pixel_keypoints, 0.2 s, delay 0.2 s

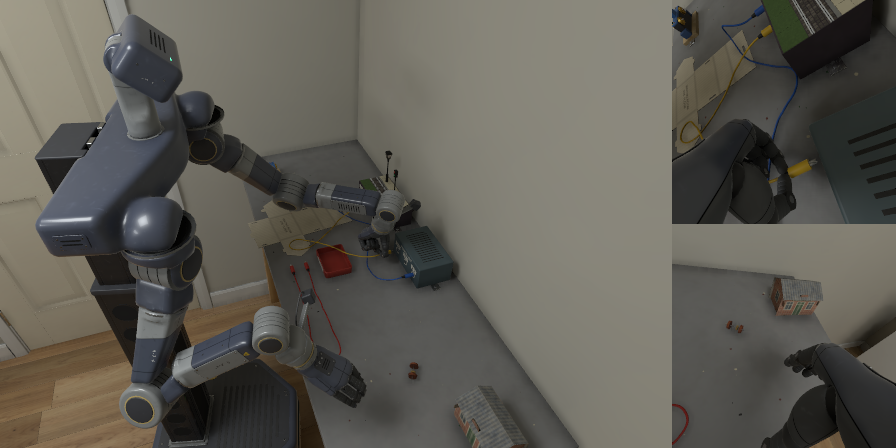R -2 329 993, 2 55 83, 93 29 -22, 96, tips 15 -12 123, 21 106 124, 4 106 125, -13 107 122, -28 104 102. L 135 99 1413, 16 89 42, 48 30 -82, 0, tips 17 -37 107, 19 -52 108, 6 -45 63, -10 -43 56, -22 -42 51. Base. Camera 1020, -1 -76 -65

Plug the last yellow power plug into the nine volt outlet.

R497701500474711500523741500t500500500i500500500r500500500 L538494501547549498542544504t502494497i501505497m500500500r500501501l500500500 B500500500
